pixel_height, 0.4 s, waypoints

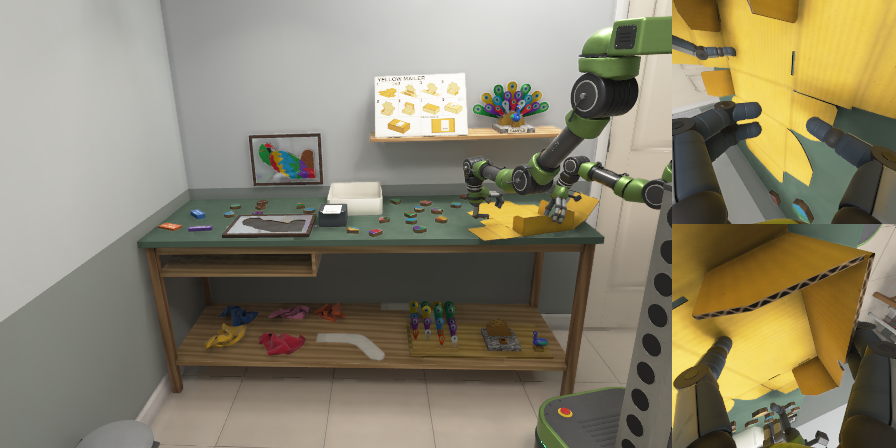R 851 662 1831, -35 89 -28, -3 -31 -95, 119, tips 0 -69 146, 12 68 146, -12 67 147. L 640 644 1897, 68 71 19, -71 70 -10, 44, tips 0 31 129, 12 -30 130, -12 -30 131. Base. Camera 703, -1 33 94, 100 4 0

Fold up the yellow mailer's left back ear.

R550222026493500500501t500499500i500500500m500500501 L486217026499498508500t500500500i500500500m500500500 B500500500
